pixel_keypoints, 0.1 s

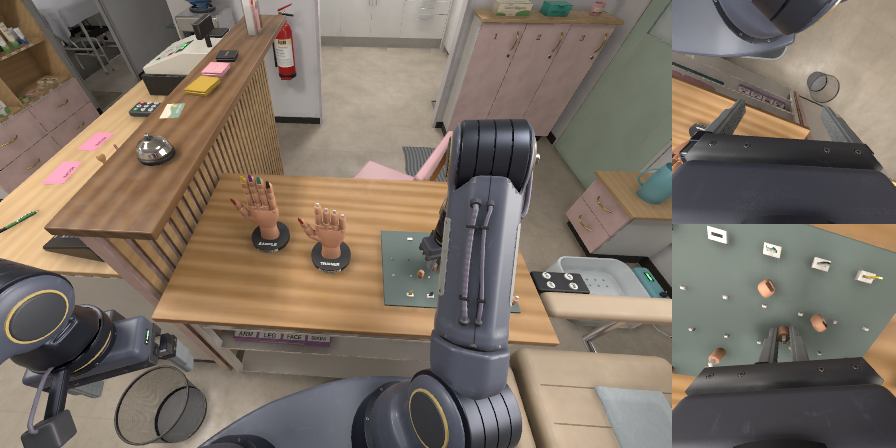R 285 119 835, 0 65 76, -97 19 -16, 16. L -274 212 406, 0 65 76, -96 21 -18, 110. Camera 738, 0 -65 -76

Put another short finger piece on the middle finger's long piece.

R608515483599553484593556486 L251681500
